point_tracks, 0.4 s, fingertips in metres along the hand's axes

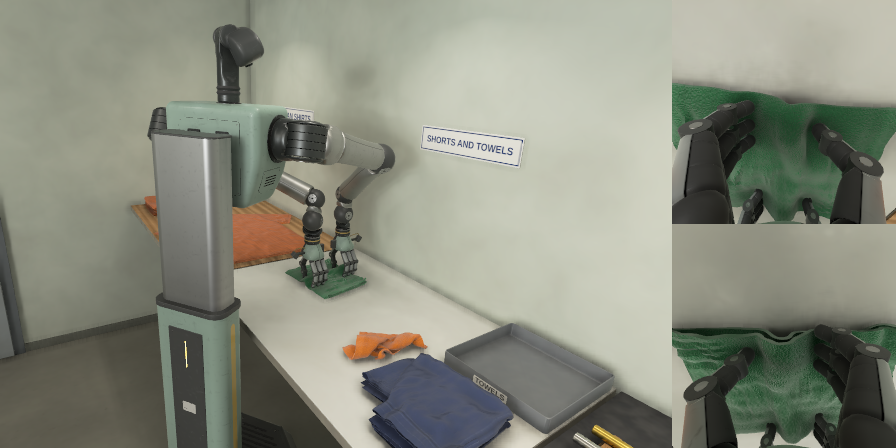R 21 182 1774, -3 96 29, 65 24 -72, 69, tips 0 -44 145, 23 42 146, 0 43 146, -23 43 147. L -95 209 1668, -4 96 29, -64 -25 73, 66, tips 0 42 145, 23 -42 146, 0 -42 147, -23 -42 147. Base. Camera 722, 5 -95 -30
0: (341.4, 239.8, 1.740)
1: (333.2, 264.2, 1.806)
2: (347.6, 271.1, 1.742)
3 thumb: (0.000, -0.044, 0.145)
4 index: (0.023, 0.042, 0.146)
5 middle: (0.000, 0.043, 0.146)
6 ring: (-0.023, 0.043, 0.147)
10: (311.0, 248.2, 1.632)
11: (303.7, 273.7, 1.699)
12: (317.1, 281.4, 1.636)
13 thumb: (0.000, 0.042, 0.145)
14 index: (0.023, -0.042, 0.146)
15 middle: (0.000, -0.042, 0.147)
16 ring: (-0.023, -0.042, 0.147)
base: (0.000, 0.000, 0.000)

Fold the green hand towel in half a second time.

0: (341.4, 240.6, 1.740)
1: (335.8, 266.3, 1.795)
2: (344.9, 270.6, 1.754)
3 thumb: (0.000, -0.025, 0.143)
4 index: (0.023, 0.030, 0.145)
5 middle: (0.000, 0.029, 0.145)
6 ring: (-0.023, 0.029, 0.146)
10: (310.9, 249.1, 1.633)
11: (305.6, 275.7, 1.690)
12: (314.6, 281.0, 1.648)
13 thumb: (0.000, 0.027, 0.143)
14 index: (0.023, -0.029, 0.145)
15 middle: (0.000, -0.030, 0.146)
16 ring: (-0.023, -0.030, 0.146)
